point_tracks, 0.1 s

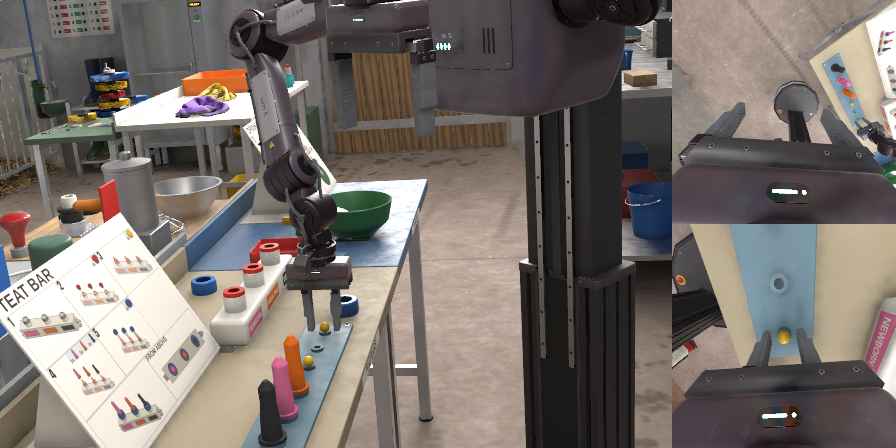R -22 180 1576, 9 96 28, -98 3 20, 36. L 51 -109 919, 9 96 28, -63 -16 76, 110. Base. Camera 639, -9 -96 -28
0: (317.0, 259.7, 1.543)
1: (338.4, 322.3, 1.571)
2: (307.9, 322.6, 1.582)
10: (374.0, 2.6, 0.885)
11: (343.7, 115.3, 0.968)
12: (427.2, 124.0, 0.870)
base: (0.000, 0.000, 0.000)

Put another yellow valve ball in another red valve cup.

0: (317.1, 259.6, 1.543)
1: (331.7, 322.3, 1.573)
2: (314.7, 322.4, 1.580)
10: (374.2, 2.5, 0.885)
11: (343.9, 115.2, 0.968)
12: (427.4, 124.0, 0.870)
